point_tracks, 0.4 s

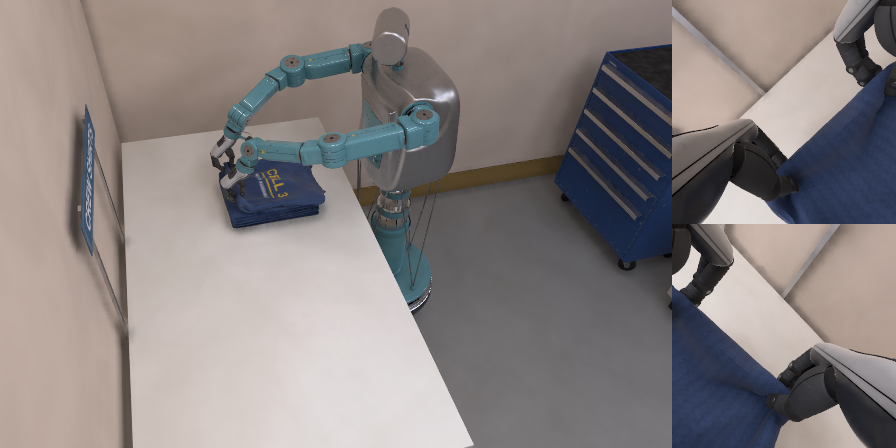R -411 -211 2116, 12 67 73, -93 33 -15, 5, tips 21 36 124, 22 57 126, 5 55 124. L -352 -95 2001, 12 67 73, 94 -32 14, 3, tips 11 -31 125, 17 -49 125, 4 -50 126. Base. Camera 2258, 4 -72 -70
0: (217.3, 142.5, 2.028)
1: (229.1, 166.1, 2.118)
2: (222.7, 168.2, 2.115)
3: (0.021, 0.036, 0.124)
4: (0.022, 0.057, 0.126)
5: (0.005, 0.055, 0.124)
10: (227.3, 171.4, 1.913)
11: (239.3, 195.2, 2.002)
12: (233.0, 197.3, 1.999)
13: (0.011, -0.031, 0.125)
14: (0.017, -0.049, 0.125)
15: (0.004, -0.050, 0.126)
base: (0.000, 0.000, 0.000)

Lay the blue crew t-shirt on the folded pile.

0: (216.1, 146.1, 2.037)
1: (227.4, 169.7, 2.126)
2: (222.2, 171.4, 2.123)
3: (0.017, 0.054, 0.118)
4: (0.021, 0.044, 0.121)
5: (0.005, 0.050, 0.122)
10: (225.4, 175.4, 1.921)
11: (237.0, 199.0, 2.010)
12: (231.7, 200.8, 2.007)
13: (0.017, -0.055, 0.117)
14: (0.020, -0.036, 0.120)
15: (0.005, -0.042, 0.122)
